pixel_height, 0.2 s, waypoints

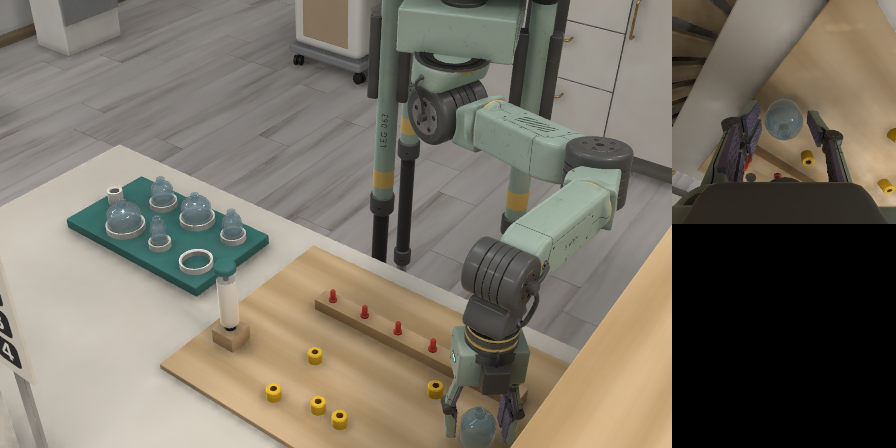R 186 839 735, 0 100 0, -100 0 -6, 60. Camera 883, 0 58 81, 100 0 0

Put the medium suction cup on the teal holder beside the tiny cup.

R478422044501501500460
